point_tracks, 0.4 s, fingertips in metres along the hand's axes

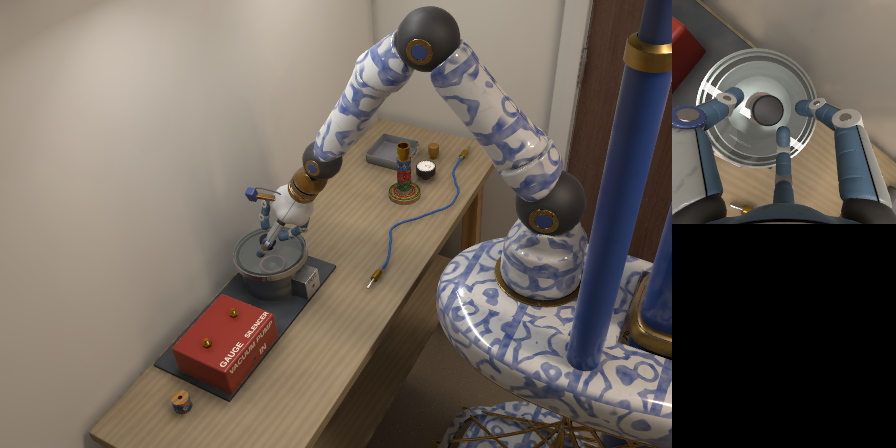R -132 21 1457, -43 55 72, 35 -63 70, 53, tips 0 -58 147, 22 11 146, -18 10 145. Base. Camera 1066, -9 -76 -64
0: (294.3, 199.9, 1.371)
1: (265.2, 243.9, 1.432)
2: (279.5, 222.0, 1.482)
3 thumb: (0.000, -0.058, 0.147)
4 index: (0.022, 0.011, 0.146)
5 middle: (-0.018, 0.010, 0.145)
base: (0.000, 0.000, 0.000)

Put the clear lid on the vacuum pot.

0: (294.4, 200.0, 1.372)
1: (260.7, 251.2, 1.417)
2: (283.9, 215.7, 1.498)
3 thumb: (0.000, -0.063, 0.146)
4 index: (0.041, 0.023, 0.146)
5 middle: (-0.053, 0.030, 0.145)
